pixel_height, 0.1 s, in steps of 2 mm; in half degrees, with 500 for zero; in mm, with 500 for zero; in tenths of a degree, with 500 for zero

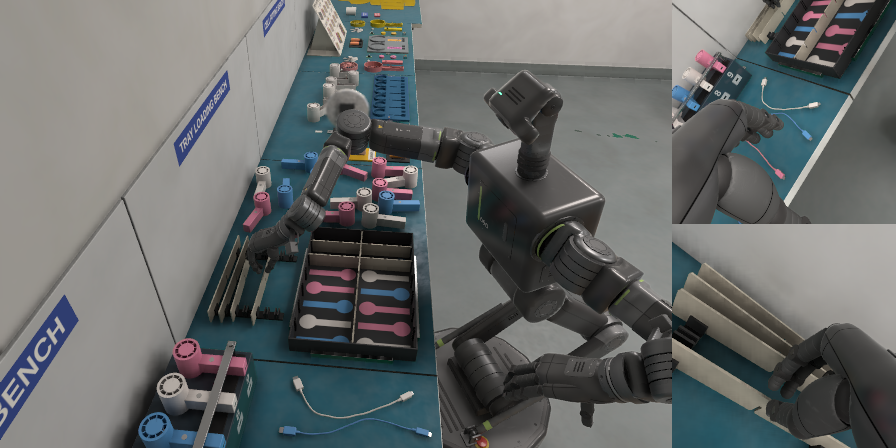R -193 890 888, -9 100 1, -99 -9 10, 7, tips 15 36 125, 23 57 125, 6 58 126, -10 40 66, -21 39 59. L 346 706 404, 0 100 0, 82 0 -57, 96, tips 15 12 123, 21 -106 124, 4 -106 125, -13 -107 122, -28 -104 102. Base. Camera 1736, 0 64 77, 100 0 0

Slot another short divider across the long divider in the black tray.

R264270417499500500499i500500500m500500500r500500500l500500500 L548399515 B500500500
